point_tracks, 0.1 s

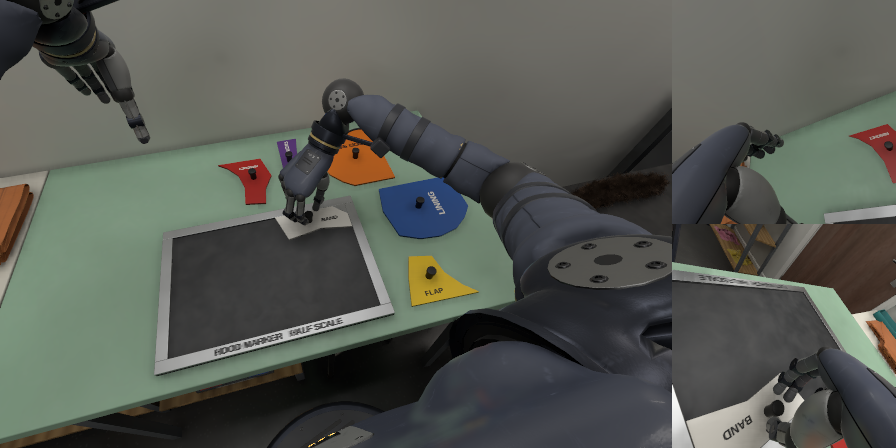R -55 -25 664, -4 58 81, -67 58 -46, 24, tips 15 28 124, 24 67 125, 6 66 125, -10 41 60, -21 39 55. L -291 -160 467, 0 59 81, 53 68 -50, 96, tips 15 12 123, 21 -106 124, 4 -106 125, -13 -107 122, -28 -104 102. Camera 562, 0 -59 -81
0: (306.3, 167.8, 0.566)
1: (315.6, 204.4, 0.674)
2: (300.2, 216.7, 0.654)
3: (0.015, 0.028, 0.124)
4: (0.024, 0.067, 0.125)
5: (0.006, 0.066, 0.125)
6: (-0.010, 0.041, 0.060)
7: (-0.021, 0.039, 0.055)
10: (77.8, 19.0, 0.371)
11: (140.7, 133.0, 0.438)
12: (122.6, 91.4, 0.497)
13: (0.015, 0.012, 0.123)
14: (0.021, -0.106, 0.124)
15: (0.004, -0.106, 0.125)
16: (-0.013, -0.107, 0.122)
17: (-0.028, -0.104, 0.102)

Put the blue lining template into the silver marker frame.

0: (307.7, 156.8, 0.549)
1: (318.7, 196.0, 0.656)
2: (302.7, 209.6, 0.635)
3: (0.015, 0.027, 0.124)
4: (0.024, 0.068, 0.125)
5: (0.006, 0.067, 0.125)
6: (-0.010, 0.040, 0.064)
7: (-0.021, 0.040, 0.056)
10: (77.6, 19.1, 0.371)
11: (140.5, 133.1, 0.438)
12: (122.5, 91.5, 0.496)
